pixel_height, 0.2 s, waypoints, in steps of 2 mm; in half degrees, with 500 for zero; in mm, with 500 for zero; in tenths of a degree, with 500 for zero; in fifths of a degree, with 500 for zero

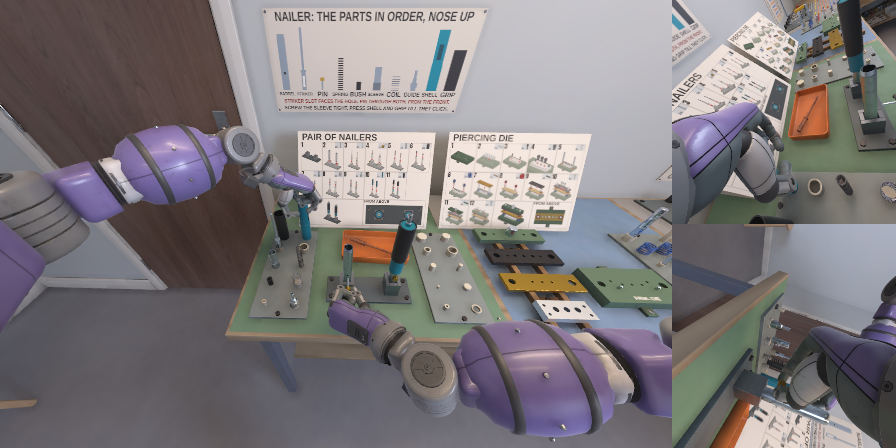R 26 435 265, 3 34 94, -100 0 3, 0, tips 15 36 124, 16 57 125, 7 44 63, -10 42 56. L -85 370 445, 3 100 -4, -90 1 -44, 7, tips 17 -31 106, 18 -63 108, 7 -43 74, -10 -40 66. Base. Head 10 42. Camera 1294, 0 67 74, 100 0 0

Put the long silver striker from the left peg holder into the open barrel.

R347290429t501513495i502487495m500500500r500500500 L286210469506516496501t500500500i500500500m500499499r500500500
